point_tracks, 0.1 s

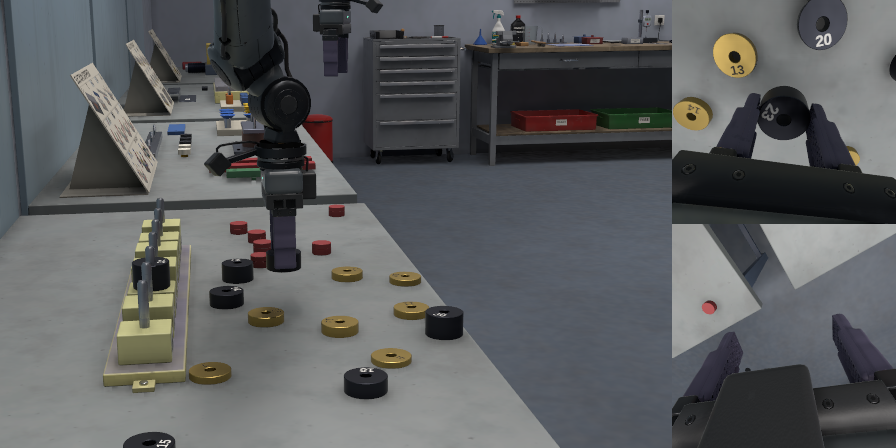R 0 -328 2065, 1 97 22, 20 -22 95, 94. L -72 41 1340, 1 97 23, -14 -22 97, 47. Base. Camera 415, -1 -97 -22
0: (334.6, 9.9, 2.038)
1: (329.6, 69.9, 2.011)
2: (340.4, 66.2, 2.120)
10: (280.0, 166.9, 1.312)
11: (280.2, 247.2, 1.372)
12: (284.4, 259.6, 1.307)
base: (0.000, 0.000, 0.000)

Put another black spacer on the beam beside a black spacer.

0: (334.6, 10.0, 2.039)
1: (329.6, 70.0, 2.011)
2: (340.4, 66.2, 2.120)
10: (245.3, 147.5, 1.308)
11: (247.0, 229.8, 1.363)
12: (249.3, 239.6, 1.307)
